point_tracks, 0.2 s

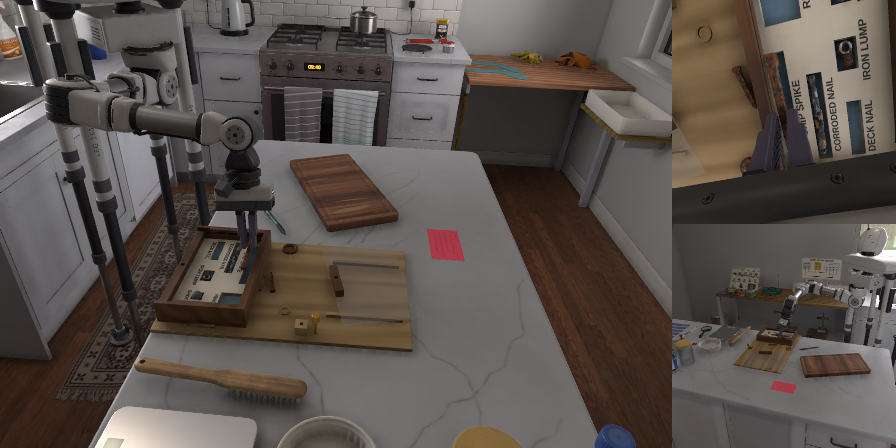R -181 37 996, 2 95 30, -100 0 5, 8. Base. Camera 1570, 3 -84 -54
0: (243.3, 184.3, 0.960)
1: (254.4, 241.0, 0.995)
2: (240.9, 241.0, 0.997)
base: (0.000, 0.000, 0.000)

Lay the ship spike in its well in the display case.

0: (243.2, 186.2, 0.963)
1: (252.1, 242.8, 0.998)
2: (242.6, 242.8, 0.999)
